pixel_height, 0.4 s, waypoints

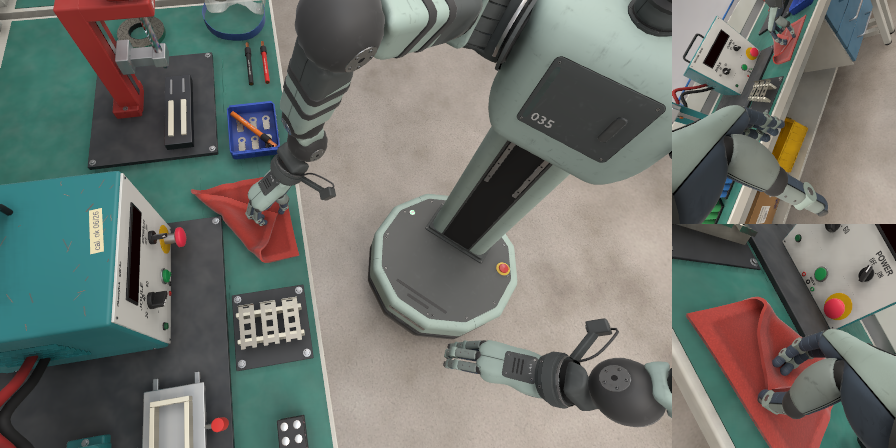R -111 743 356, 1 100 -1, -88 0 -47, 28, tips 13 19 104, 20 59 105, 5 60 105, -8 34 55. L 248 639 57, -1 100 1, 94 1 -35, 81, tips 13 10 103, 18 -89 104, 3 -89 105, -11 -90 102. Camera 760, 3 91 41, 100 -3 0

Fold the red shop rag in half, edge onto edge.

R271213018500500500500t500500500i500501500m501500500r500500499 L482361121
